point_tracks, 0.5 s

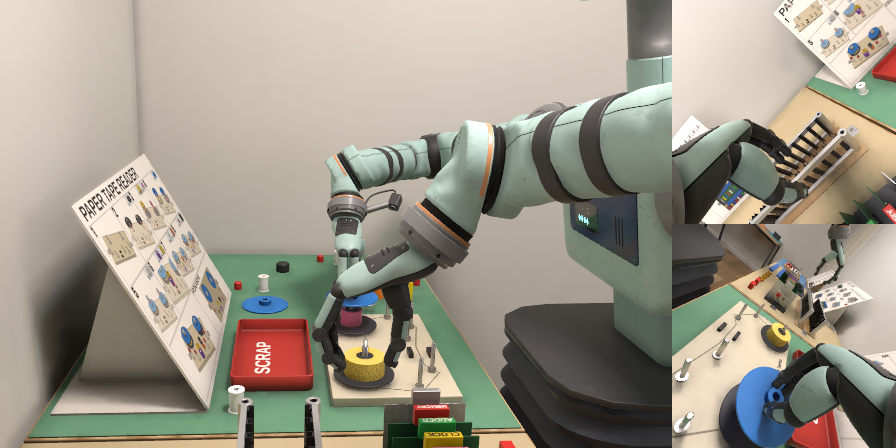R 27 104 1047, 4 98 20, -17 20 -96, 15, tips 12 21 105, 18 48 105, 3 48 105. L 27 120 604, -3 97 25, 100 1 9, 35, tips 12 -15 105, 18 -63 105, 4 -63 105. Base. Camera 438, 3 -97 -25
0: (348.8, 214.4, 1.023)
1: (353.3, 285.0, 1.064)
2: (350.1, 291.5, 1.030)
3: (0.012, 0.021, 0.105)
4: (0.018, 0.048, 0.105)
5: (0.003, 0.048, 0.105)
10: (369.7, 227.7, 0.575)
11: (393.5, 353.4, 0.607)
12: (334.1, 353.8, 0.602)
13: (0.012, -0.015, 0.105)
14: (0.018, -0.063, 0.105)
15: (0.004, -0.063, 0.105)
base: (0.000, 0.000, 0.000)

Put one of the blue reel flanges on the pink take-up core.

0: (348.7, 224.8, 1.027)
1: (353.0, 294.9, 1.067)
2: (350.0, 301.4, 1.035)
3: (0.012, 0.020, 0.105)
4: (0.018, 0.049, 0.105)
5: (0.003, 0.049, 0.105)
10: (369.8, 227.6, 0.575)
11: (393.5, 353.3, 0.607)
12: (334.2, 353.8, 0.602)
14: (0.018, -0.063, 0.106)
15: (0.004, -0.064, 0.105)
